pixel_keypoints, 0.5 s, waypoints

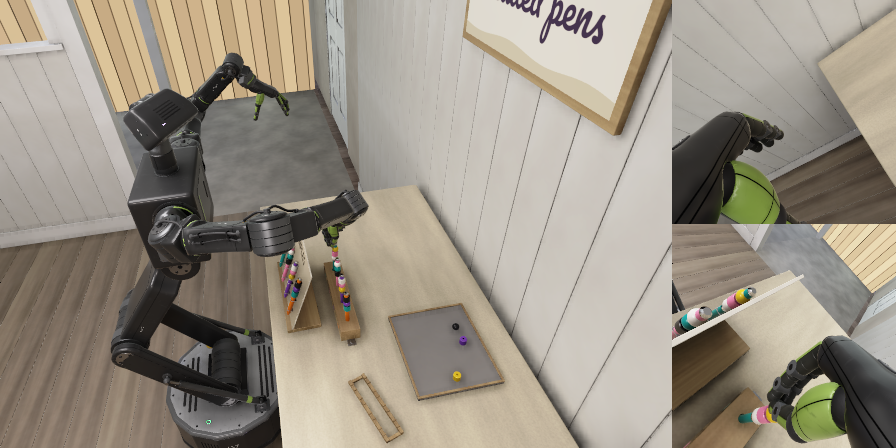R -12 57 1356, 3 80 59, -48 -51 71, 0, tips 17 42 122, 23 51 125, 7 55 125, -10 43 56, -22 42 51. L -243 -408 1654, 5 79 62, -96 21 -20, 96, tips 15 12 123, 21 -106 124, 4 -106 125, -13 -107 122, -28 -104 102. Base. Camera 1035, -5 -79 -62

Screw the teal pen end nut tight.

R495478498501530495493523501t498487502i502511501m500509500r501497507l501498506 L430289500419340500450333500t500500500 B500500500
